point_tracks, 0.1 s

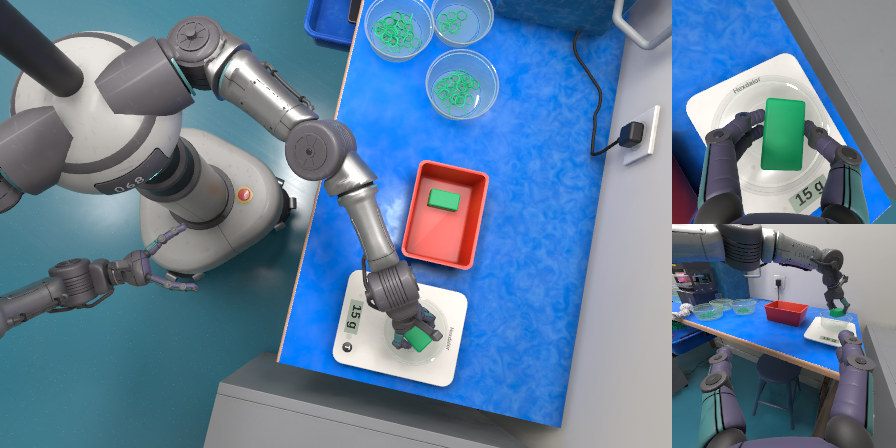R -237 53 898, 97 -21 11, 23 94 -25, 83, tips 0 -50 96, 8 49 97, -8 49 97. L 134 187 952, 30 57 77, -73 65 -20, 28, tips 0 19 96, 8 -19 96, -8 -20 97. Camera 1056, 1 -14 -99
0: (107.1, 274.0, 0.885)
1: (178.9, 226.1, 0.910)
2: (190.0, 288.7, 0.885)
3: (0.000, -0.050, 0.096)
4: (0.008, 0.049, 0.097)
5: (-0.008, 0.049, 0.097)
10: (400.0, 301.9, 0.860)
11: (405.1, 345.0, 0.947)
12: (425.3, 325.3, 0.956)
13: (0.000, 0.019, 0.096)
14: (0.008, -0.019, 0.096)
15: (-0.008, -0.020, 0.097)

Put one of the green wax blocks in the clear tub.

0: (107.1, 273.9, 0.885)
1: (179.0, 226.0, 0.910)
2: (190.0, 288.7, 0.885)
10: (397.5, 302.0, 0.886)
11: (405.8, 341.0, 0.975)
12: (419.4, 327.6, 0.981)
13: (0.000, 0.008, 0.092)
14: (0.008, -0.010, 0.094)
15: (-0.008, -0.010, 0.094)
